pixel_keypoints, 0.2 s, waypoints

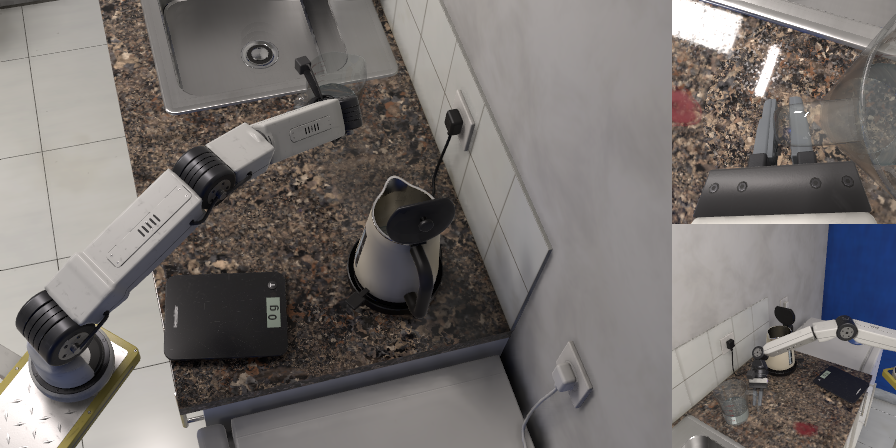R -80 -218 1881, -51 -10 85, 75 -54 38, 10. Camera 1591, 5 -52 -85

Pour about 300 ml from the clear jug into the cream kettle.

R485327483452328486461321483
